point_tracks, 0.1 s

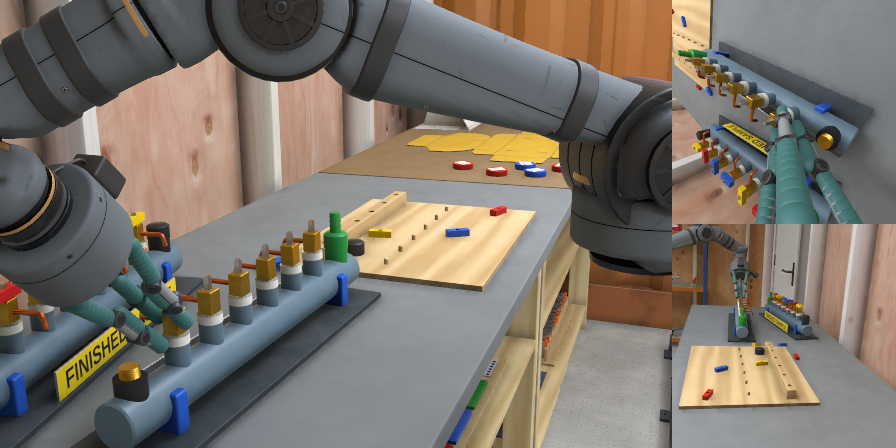R -166 96 749, 31 52 80, 63 51 -58, 21. Base. Camera 397, -2 -96 -27
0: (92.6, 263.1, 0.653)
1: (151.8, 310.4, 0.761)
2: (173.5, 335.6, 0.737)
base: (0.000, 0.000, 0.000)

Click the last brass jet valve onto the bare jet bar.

0: (92.1, 259.8, 0.653)
1: (157.2, 314.1, 0.754)
2: (167.7, 326.3, 0.742)
